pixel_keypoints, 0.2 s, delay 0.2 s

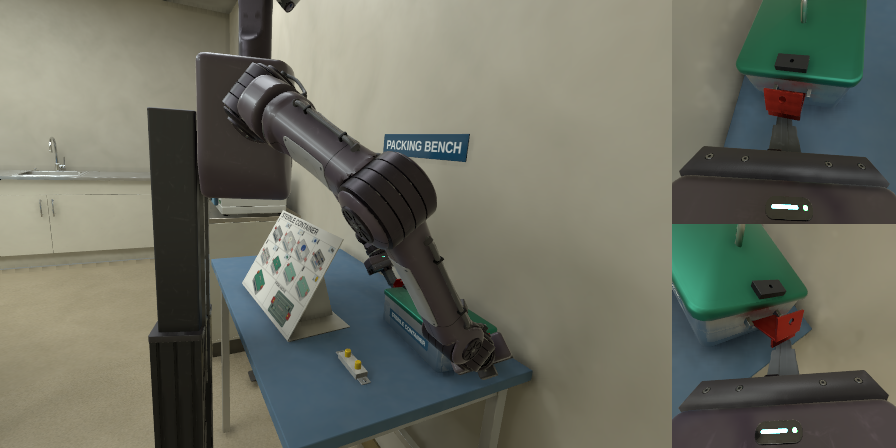R 331 298 785, 48 41 78, 85 -44 -29, 0. L 194 208 1152, 42 85 -32, -86 25 -45, 0. Base. Camera 506, 6 -97 -22

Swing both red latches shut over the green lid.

R631652530640683510651674511 L549532463558588481566584483 B500500500
